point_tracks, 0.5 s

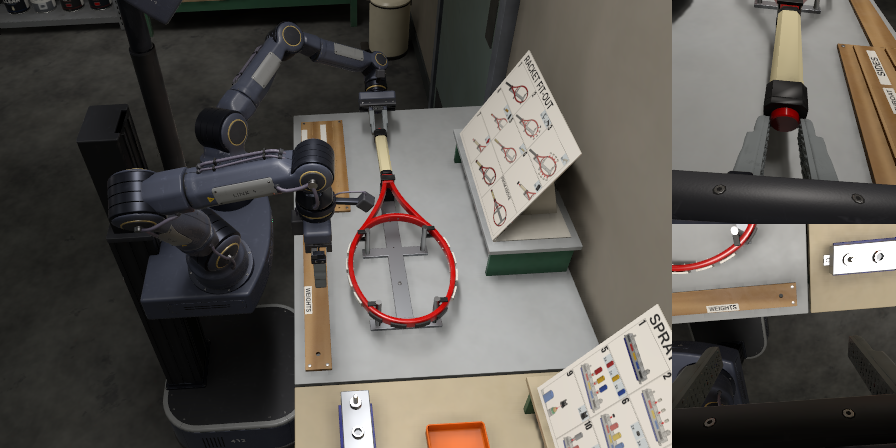R -31 61 1176, 2 70 72, 6 72 -70, 110. L 131 -283 1894, 5 95 -29, -100 5 -1, 25. Base. Camera 1231, -3 -70 -72
0: (315.5, 210.2, 1.090)
1: (317.2, 230.6, 1.221)
2: (319.8, 282.8, 1.131)
10: (375.6, 93.7, 1.929)
11: (371.0, 129.6, 1.894)
12: (385.7, 128.9, 1.894)
base: (0.000, 0.000, 0.000)

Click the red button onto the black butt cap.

0: (315.4, 210.2, 1.090)
1: (317.1, 230.5, 1.221)
2: (319.8, 282.7, 1.131)
10: (374.4, 87.2, 1.935)
11: (368.0, 123.0, 1.899)
12: (386.3, 122.1, 1.900)
